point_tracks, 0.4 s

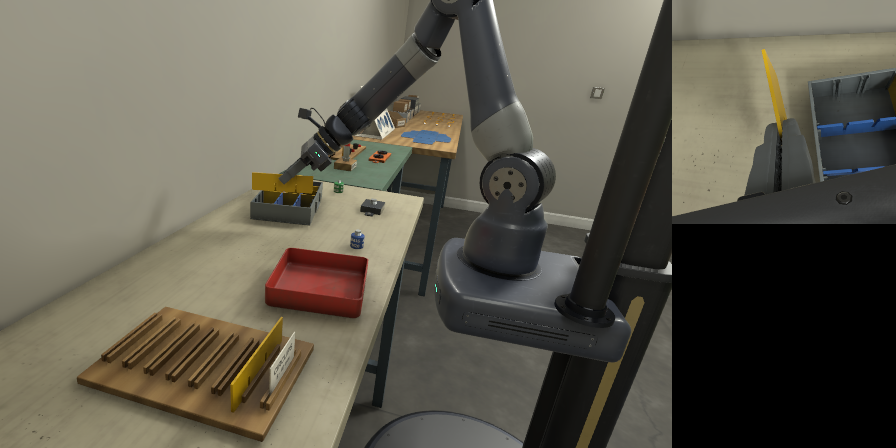R -125 -114 1060, -76 62 21, -5 -38 92, 2. Base. Camera 421, 8 -93 -37
0: (321.0, 144.5, 1.035)
1: (283.7, 177.8, 1.050)
2: (284.2, 175.3, 1.070)
base: (0.000, 0.000, 0.000)

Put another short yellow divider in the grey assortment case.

0: (321.4, 148.7, 1.111)
1: (286.7, 178.3, 1.138)
2: (288.1, 176.2, 1.157)
